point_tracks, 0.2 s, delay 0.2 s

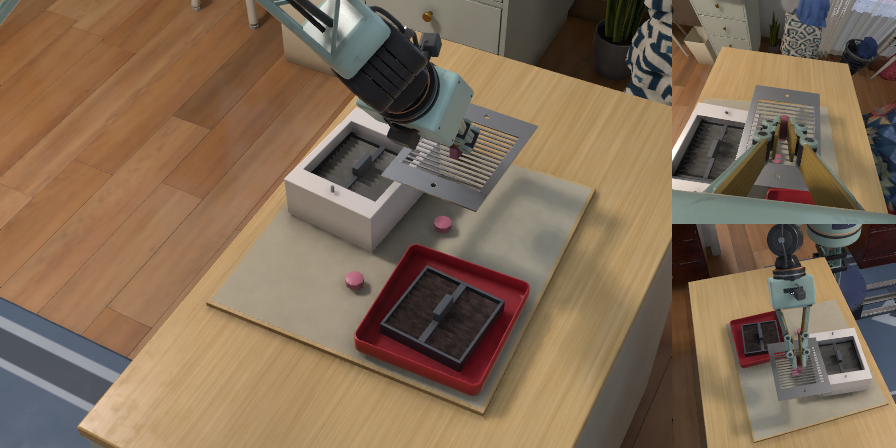R 179 -127 1531, 38 18 91, 84 35 -42, 13. Camera 2001, -5 -69 -73
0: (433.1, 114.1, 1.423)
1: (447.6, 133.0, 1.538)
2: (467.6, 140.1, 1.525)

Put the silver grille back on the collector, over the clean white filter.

0: (364.8, 103.9, 1.445)
1: (386.9, 125.6, 1.558)
2: (398.4, 130.1, 1.549)
